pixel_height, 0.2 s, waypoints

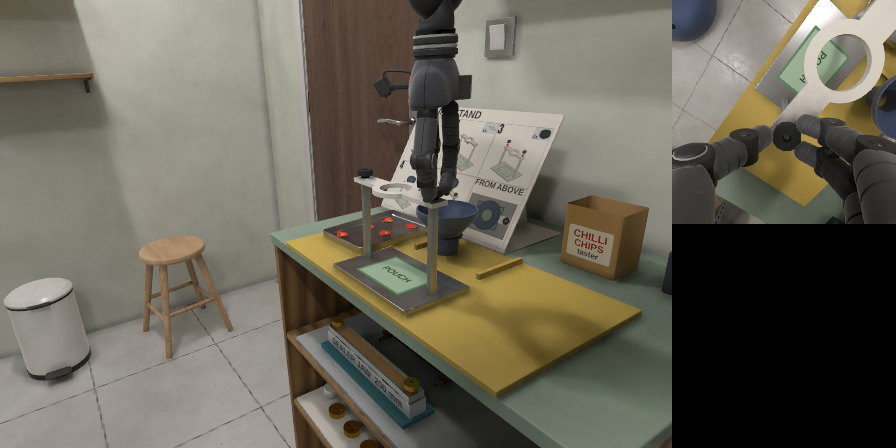R 135 177 653, 0 100 0, 42 0 91, 22, tips 0 -23 176, 15 22 178, -15 22 178. Base. Camera 386, -2 34 94, 100 5 0

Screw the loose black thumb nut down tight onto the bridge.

R433182210500454499507t500497500i500503500m500503500 B500500500
